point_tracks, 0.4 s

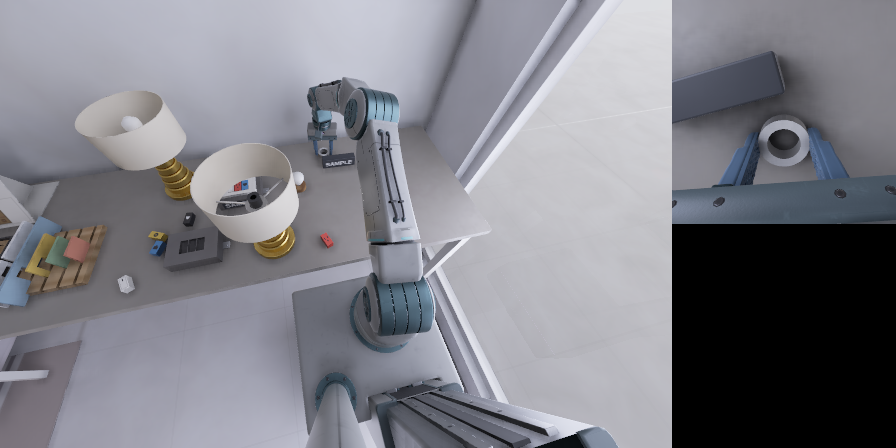R -51 -302 934, 0 53 85, -100 0 1, 48. Base. Head -12 59. Camera 657, 0 -52 -85
0: (321.2, 124.7, 0.832)
1: (330.9, 150.6, 0.934)
2: (314.6, 150.6, 0.934)
base: (0.000, 0.000, 0.000)
head: (-0.216, 1.024)

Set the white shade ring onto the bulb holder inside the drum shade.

0: (320.9, 121.5, 0.820)
1: (330.5, 148.0, 0.922)
2: (314.7, 148.1, 0.922)
head: (-0.218, 1.021)
